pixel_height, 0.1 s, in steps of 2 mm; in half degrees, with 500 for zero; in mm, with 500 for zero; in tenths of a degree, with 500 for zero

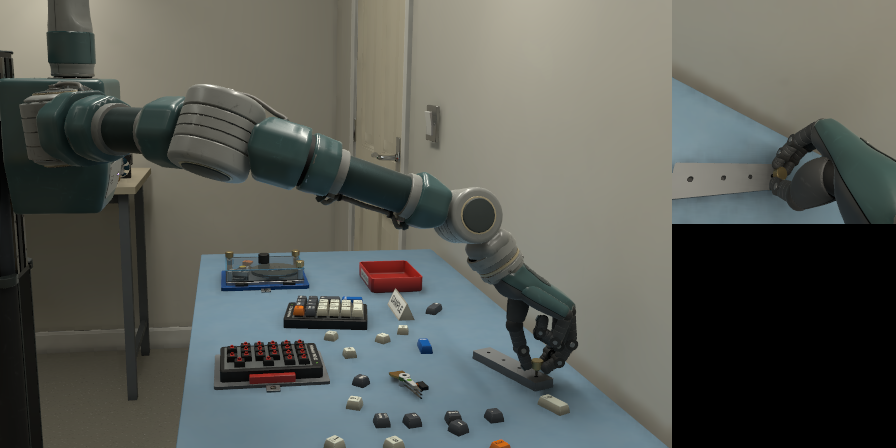R 269 361 902, 0 100 0, 100 0 -2, 8, tips 16 35 125, 23 57 125, 7 58 126, -10 43 56, -22 42 51. Base. Camera 1246, 0 20 98, 100 -1 0

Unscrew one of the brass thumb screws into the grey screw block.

R536362440500500500492t499511496i499495498m500494498r500499500l501499501 B500500500
